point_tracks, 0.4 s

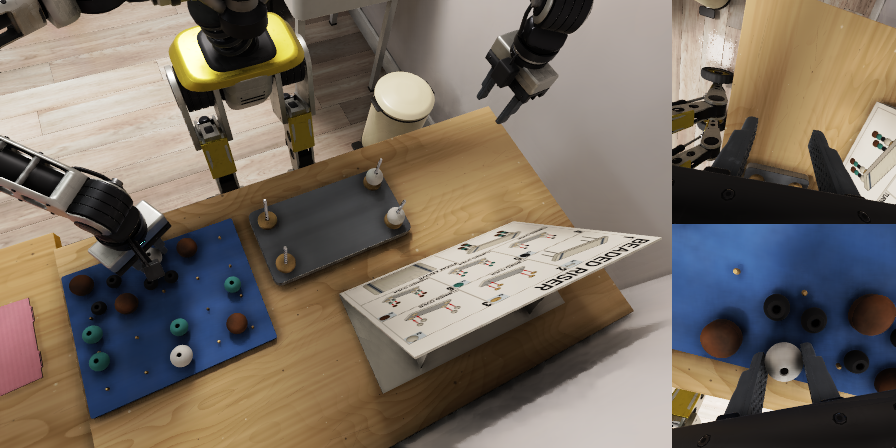R -336 60 718, -11 39 91, -58 72 -38, 34. L 300 -227 753, -11 39 91, 46 83 -31, 53. Base. Camera 740, 11 -40 -91
0: (125.2, 231.3, 0.609)
1: (161.2, 244.9, 0.728)
2: (138.7, 267.5, 0.708)
10: (527.3, 54.5, 0.643)
11: (503.8, 118.2, 0.741)
12: (481.6, 90.0, 0.764)
base: (0.000, 0.000, 0.000)

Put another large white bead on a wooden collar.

0: (133.4, 206.6, 0.560)
1: (166.5, 225.3, 0.679)
2: (150.0, 250.3, 0.659)
10: (527.5, 54.3, 0.643)
11: (504.1, 118.1, 0.741)
12: (481.8, 89.8, 0.764)
